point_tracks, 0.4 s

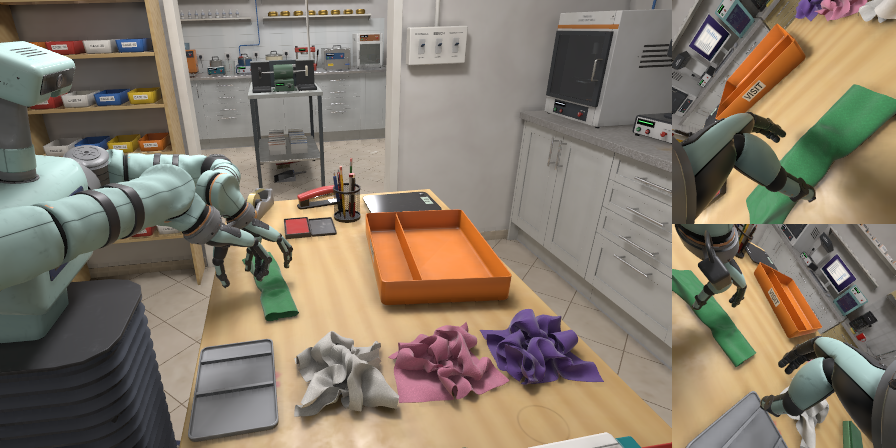R -164 92 766, 3 91 42, 89 -22 41, 44, tips 13 11 104, 18 68 106, 3 68 105. L -153 92 982, -5 92 39, -95 7 -29, 73, tips 13 3 105, 17 -82 105, 4 -84 105. Base. Camera 1448, -3 -91 -41
0: (232.4, 212.8, 0.716)
1: (222.9, 280.8, 0.753)
2: (258.6, 271.1, 0.779)
3: (0.013, 0.011, 0.104)
4: (0.018, 0.068, 0.106)
5: (0.003, 0.068, 0.105)
10: (265.8, 214.3, 0.935)
11: (245.4, 266.0, 0.969)
12: (287.1, 261.8, 0.996)
13: (0.013, 0.003, 0.105)
14: (0.017, -0.082, 0.105)
15: (0.004, -0.084, 0.105)
base: (0.000, 0.000, 0.000)

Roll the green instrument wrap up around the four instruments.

0: (232.5, 212.9, 0.716)
1: (222.9, 280.9, 0.753)
2: (258.8, 271.1, 0.779)
5: (0.004, 0.068, 0.106)
10: (264.0, 221.2, 0.940)
11: (246.6, 273.1, 0.975)
12: (287.1, 266.8, 1.002)
14: (0.018, -0.082, 0.105)
15: (0.004, -0.082, 0.105)
